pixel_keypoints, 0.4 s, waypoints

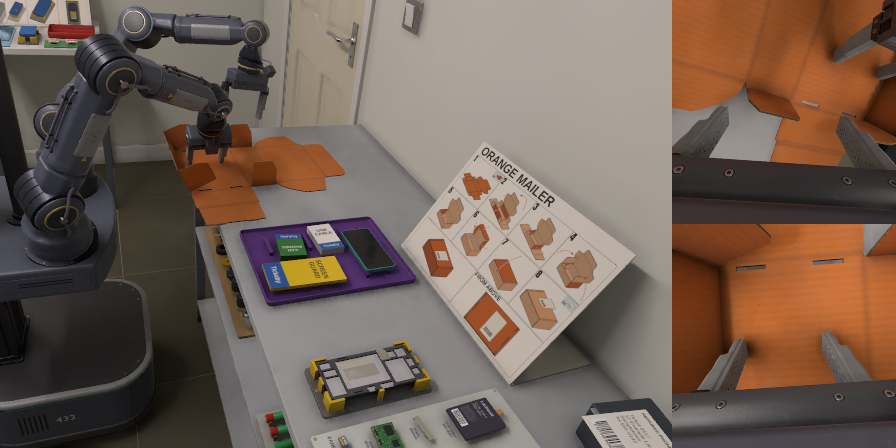R -357 -177 1444, -29 52 80, 90 -13 41, 76. L -271 -316 1509, -24 89 38, -74 8 -67, 110. Base. Camera 1479, 12 -83 -54

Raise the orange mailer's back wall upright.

R374363503351408502389403504 L410292507379348522425354507 B500500500
